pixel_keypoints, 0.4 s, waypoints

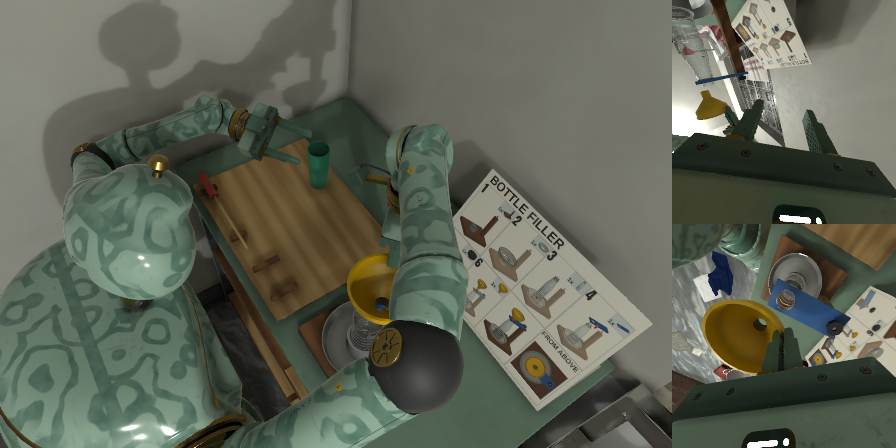R 96 56 802, -8 72 69, 31 -64 70, 4. L -76 -166 1052, 93 35 -12, 37 -91 20, 56. Base. Camera 1845, 2 -59 -80

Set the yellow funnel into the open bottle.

R567450531553537530555526525 L413356500470360499457406500 B500500500
